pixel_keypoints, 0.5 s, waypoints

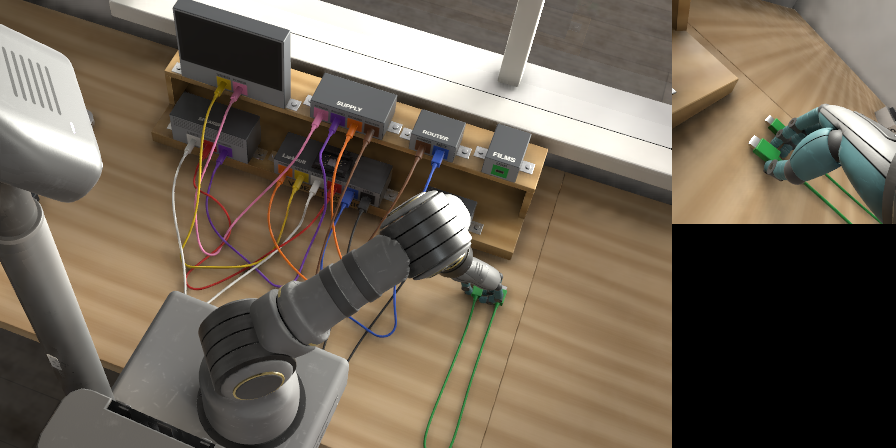R 238 116 1583, 0 47 88, 94 31 -16, 14, tips 13 25 105, 21 52 106, 5 51 105. Base. Camera 2160, 4 -56 -83

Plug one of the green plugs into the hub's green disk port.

R650554500634598500645604501t502521493i498489496m499492496 B500500500
